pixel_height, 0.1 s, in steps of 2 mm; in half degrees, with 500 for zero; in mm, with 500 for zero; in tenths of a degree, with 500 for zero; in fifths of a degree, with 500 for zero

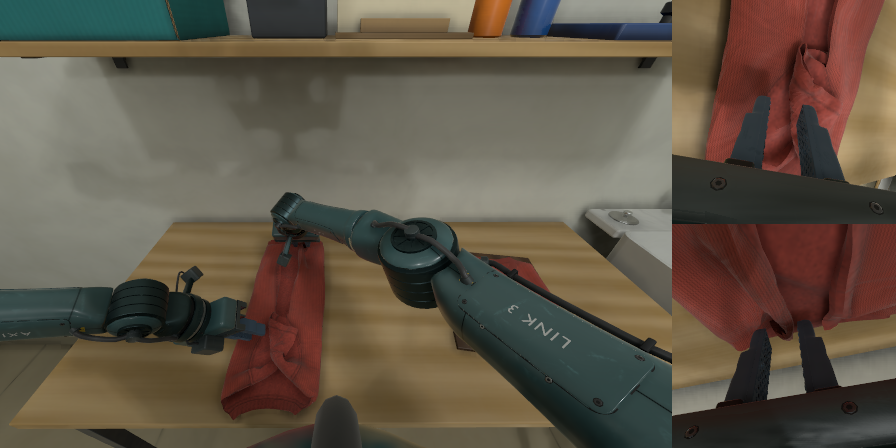R -96 480 531, -1 87 50, -100 -1 0, 23. L -161 469 262, 48 83 30, 87 -50 0, 24. Base. Head 0 38. Camera 1318, 0 62 79, 100 0 0

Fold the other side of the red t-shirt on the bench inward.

R300235434500500500500 L246321437500500500500 B500500500
